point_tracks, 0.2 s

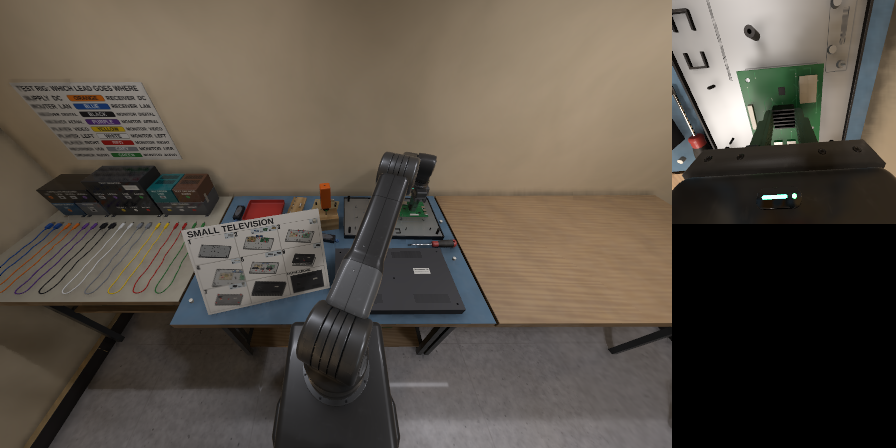R 363 -84 1060, 0 70 71, 2 -71 70, 30. Base. Head 0 45. Camera 757, 0 -71 -71
0: (418.3, 184.3, 0.975)
1: (412.8, 208.7, 1.043)
2: (410.4, 201.9, 1.078)
base: (0.000, 0.000, 0.000)
head: (0.001, 0.785)

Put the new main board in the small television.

0: (419.0, 184.7, 0.977)
1: (412.7, 207.0, 1.055)
2: (411.8, 204.2, 1.069)
